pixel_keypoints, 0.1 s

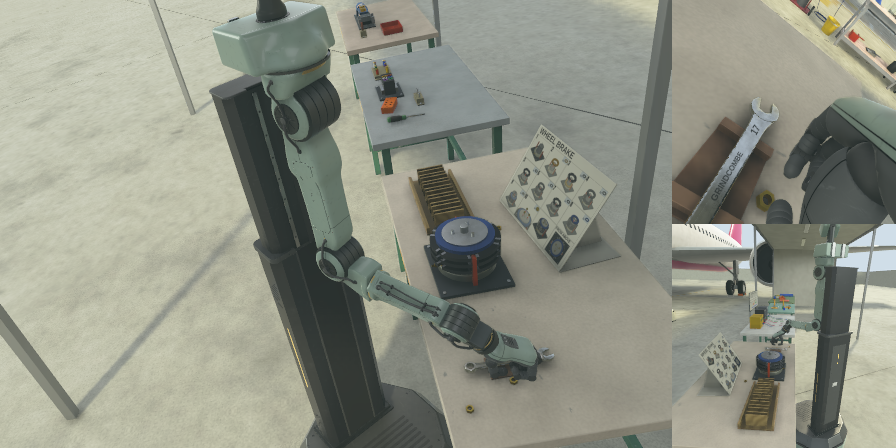R 437 370 1324, 19 81 56, 98 -17 -8, 13, tips 23 33 129, 23 79 131, 8 53 90, -13 49 80. Base. Camera 1156, -19 -81 -56

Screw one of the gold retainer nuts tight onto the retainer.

R675676504668727504684723503t500500500i500500500m500500500r500500500 B500500500
